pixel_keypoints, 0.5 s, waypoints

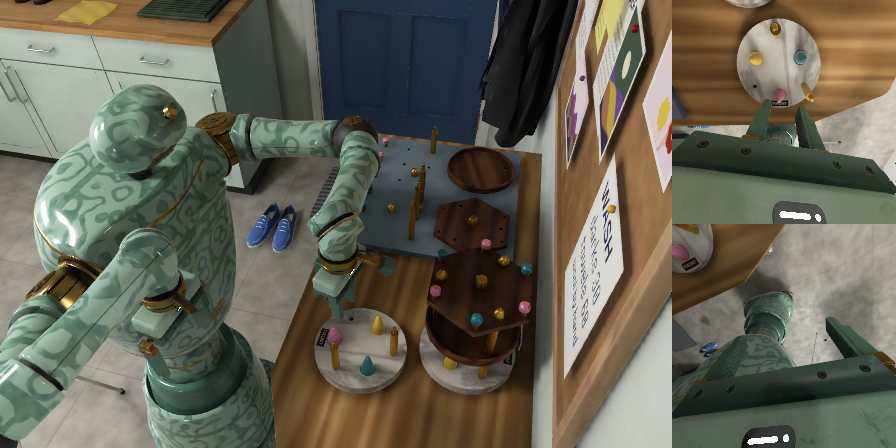R -252 193 912, 5 70 71, -41 67 -63, 110. L 15 151 1033, 7 71 70, -50 63 -59, 34. Base. Camera 1016, -5 -70 -71

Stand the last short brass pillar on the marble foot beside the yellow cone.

R329606500 L546430602545510594553483593 B500500500
